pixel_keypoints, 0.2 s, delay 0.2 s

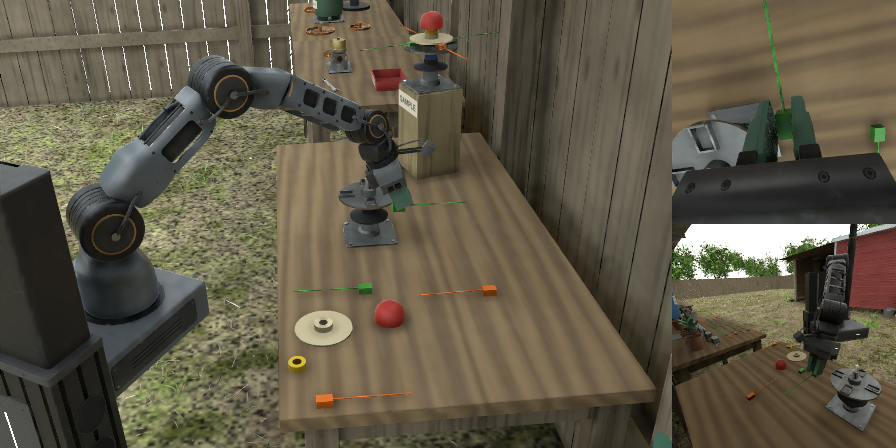R 145 -54 1577, 44 78 44, 4 48 -88, 17. Base. Camera 848, -4 -88 -48

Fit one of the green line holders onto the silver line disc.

R539362536559425530561431540 B500500500
